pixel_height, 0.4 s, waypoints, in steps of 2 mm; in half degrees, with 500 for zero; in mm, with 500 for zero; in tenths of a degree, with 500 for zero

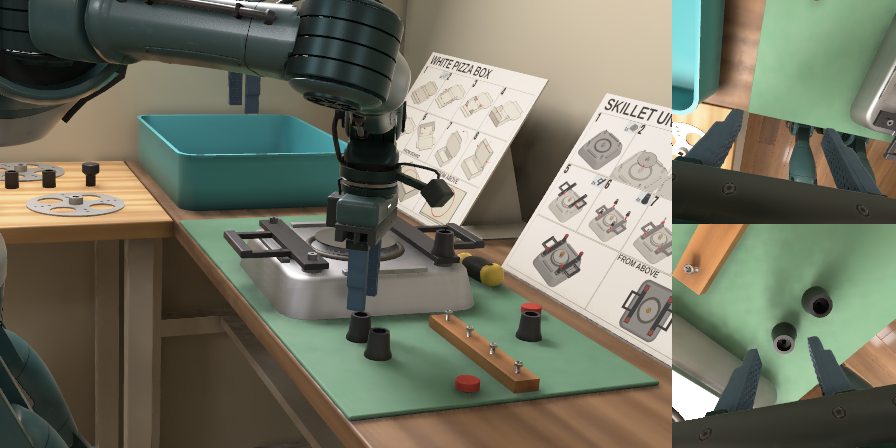R 52 378 1136, 0 100 0, -27 0 -96, 48. L -132 230 1602, 1 100 0, 36 -1 -93, 80. Base. Camera 1241, 1 25 97, 100 -6 0

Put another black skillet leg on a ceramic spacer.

R359325411 L242100506 B500500500
